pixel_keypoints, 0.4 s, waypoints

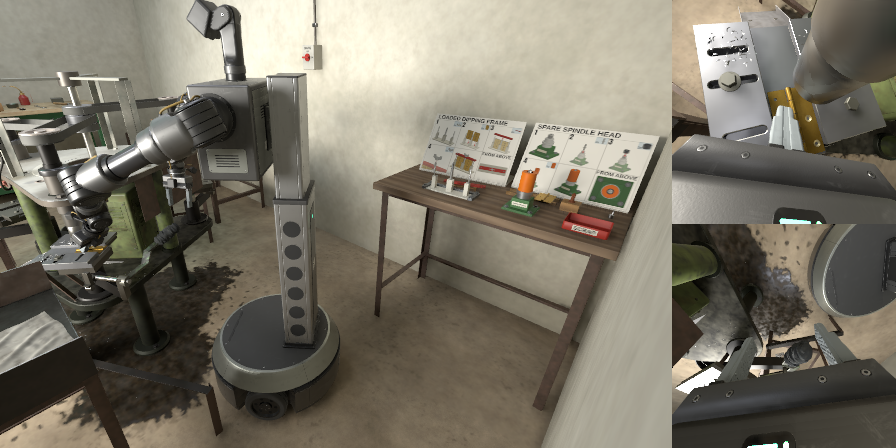R -667 -88 1459, -4 95 32, 97 11 -21, 81. L -962 96 1304, -62 59 52, 32 -42 85, 0. Base. Camera 1330, 0 -90 -44

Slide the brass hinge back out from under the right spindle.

R342427500334466500355470500 L264510503259535503254539503 B500500500
